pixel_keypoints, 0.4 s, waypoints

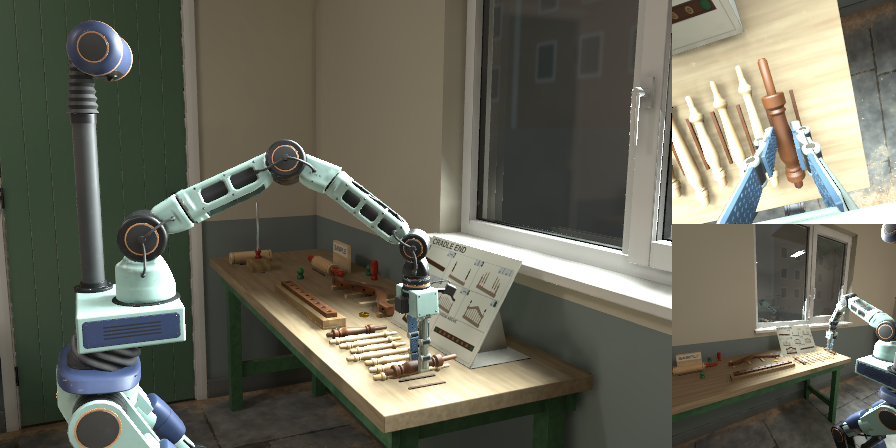R 198 323 1467, 6 98 18, 38 14 -91, 24. Base. Camera 592, 0 -99 -15

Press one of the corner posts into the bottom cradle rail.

R551597529562659528567664544 B500500500
